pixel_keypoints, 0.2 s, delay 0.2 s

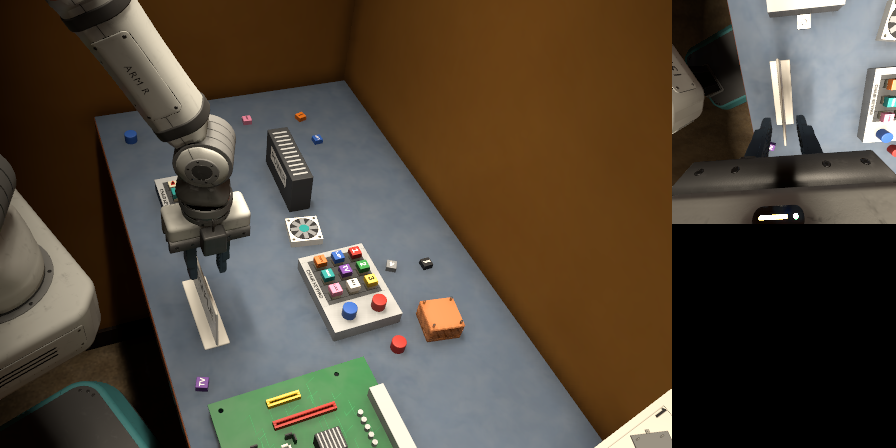R -188 61 970, -13 67 73, 91 -21 36, 32. Camera 880, 12 -69 -71

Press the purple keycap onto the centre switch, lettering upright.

R365567448347649457385651445
